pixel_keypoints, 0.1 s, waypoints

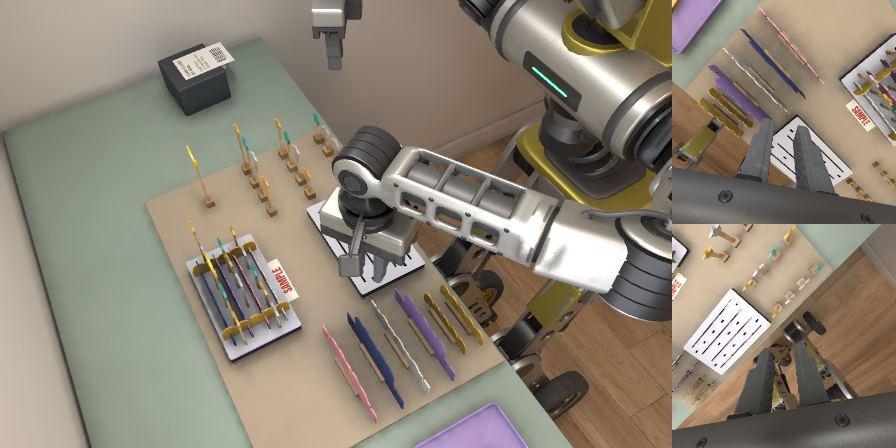R -1 -268 986, 6 60 80, 9 -80 59, 20. L 44 59 824, 5 59 80, -88 -35 32, 20. Base. Camera 920, -6 -60 -80

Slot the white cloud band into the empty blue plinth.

R477153524479261523488238521 L538496523525570517553579523 B500500500
